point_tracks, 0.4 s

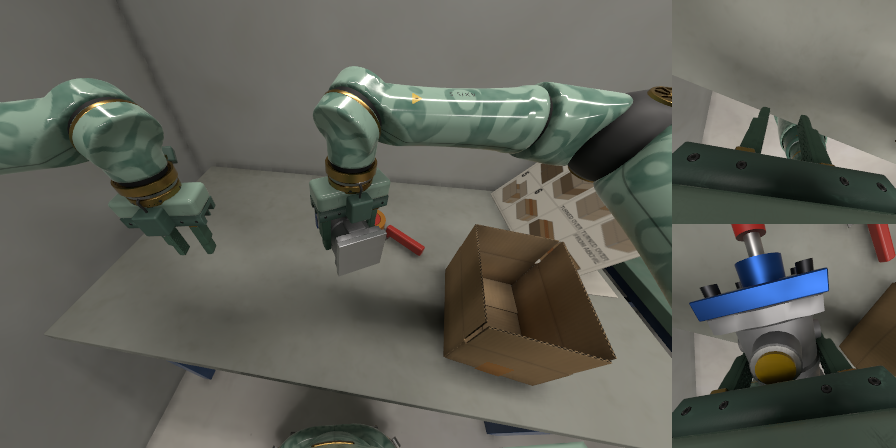R 20 21 406, 0 70 71, 93 -25 25, 67. L -248 40 396, 0 70 72, 100 -4 3, 37. Base. Head -3 46. Camera 570, 0 -70 -72
0: (349.1, 179.2, 0.320)
1: (323.4, 241.5, 0.395)
2: (367.6, 228.6, 0.417)
10: (155.9, 191.2, 0.310)
11: (211.3, 244.7, 0.397)
12: (178.6, 246.1, 0.395)
base: (0.000, 0.000, 0.000)
head: (-0.054, 0.800)

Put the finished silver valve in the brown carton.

0: (350.1, 177.1, 0.316)
1: (326.5, 239.3, 0.393)
2: (366.0, 227.8, 0.412)
10: (156.3, 191.1, 0.310)
11: (211.6, 244.8, 0.397)
12: (178.9, 246.1, 0.395)
base: (0.011, -0.011, -0.130)
